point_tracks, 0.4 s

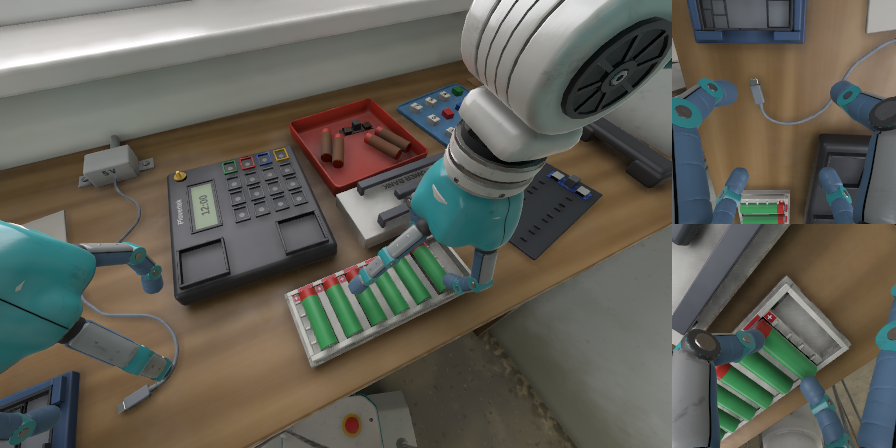R 107 35 316, -1 59 81, 41 74 -53, 43, tips 0 -28 122, 94 0 111, 0 28 122, -95 0 109. L -182 92 228, -1 60 80, -94 -29 20, 91, tips 0 52 123, 52 0 123, 0 -52 123, -52 0 123. Base. Head -7 53. Camera 312, 0 -60 -80
0: (478.8, 175.6, 0.219)
1: (417.6, 233.7, 0.332)
2: (452.1, 279.8, 0.299)
3: (0.000, -0.028, 0.122)
4: (0.094, 0.000, 0.111)
5: (0.000, 0.028, 0.122)
6: (-0.095, 0.000, 0.109)
10: (-65.4, 268.2, 0.132)
11: (49.0, 315.7, 0.239)
12: (159.6, 367.8, 0.217)
13: (0.000, 0.052, 0.123)
14: (0.052, 0.000, 0.123)
15: (0.000, -0.052, 0.123)
16: (-0.052, 0.000, 0.123)
base: (0.000, 0.000, 0.000)
head: (-0.119, 0.931)

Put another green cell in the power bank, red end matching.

0: (473.5, 187.1, 0.228)
1: (417.8, 242.7, 0.339)
2: (446.5, 281.8, 0.311)
3: (0.000, -0.024, 0.122)
4: (0.089, 0.000, 0.114)
5: (0.000, 0.023, 0.122)
6: (-0.090, 0.000, 0.114)
10: (-65.2, 268.1, 0.132)
11: (48.8, 315.5, 0.239)
12: (160.0, 367.9, 0.217)
13: (0.000, 0.053, 0.123)
15: (0.000, -0.053, 0.123)
